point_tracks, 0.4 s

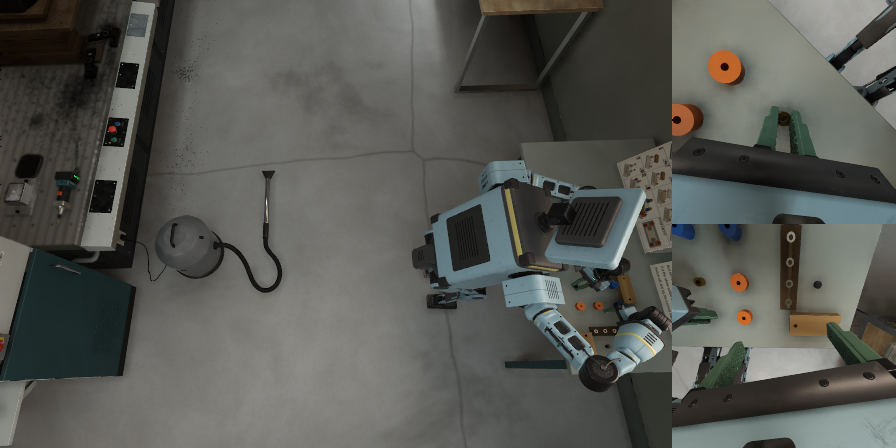R 1126 409 1554, 2 35 94, 27 90 -34, 110. L 1101 285 1765, -33 52 79, -52 -80 31, 16. Base. Camera 1793, -2 -35 -94
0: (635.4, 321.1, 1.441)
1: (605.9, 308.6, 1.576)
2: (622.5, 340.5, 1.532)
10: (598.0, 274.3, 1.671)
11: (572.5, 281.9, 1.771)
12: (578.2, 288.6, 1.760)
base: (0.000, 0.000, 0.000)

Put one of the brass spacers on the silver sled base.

0: (635.4, 321.1, 1.441)
1: (605.9, 308.5, 1.576)
2: (622.5, 340.5, 1.532)
10: (605.2, 270.7, 1.631)
11: (580.0, 280.2, 1.729)
12: (583.3, 284.0, 1.723)
